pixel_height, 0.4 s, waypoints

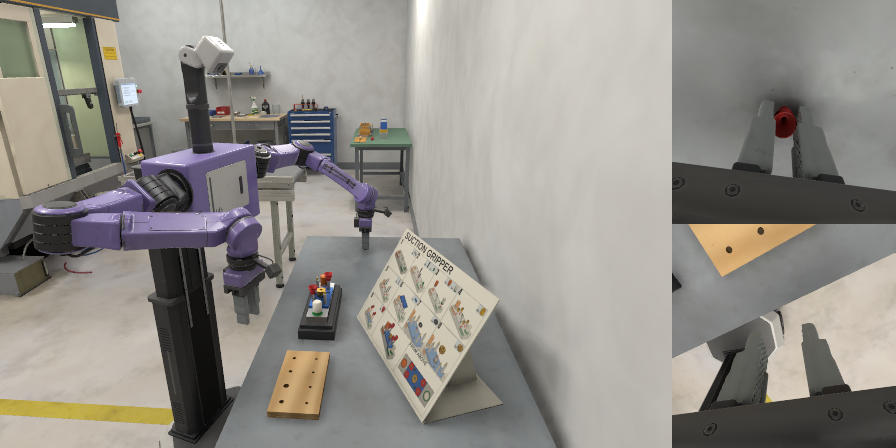R -213 527 869, 0 100 0, -36 0 -93, 33. L 105 667 1608, -1 100 0, -10 0 -100, 20. Base. Camera 689, -1 34 94, 100 2 0

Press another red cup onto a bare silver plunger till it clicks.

R247313162 L360235070500500500497 B500500500
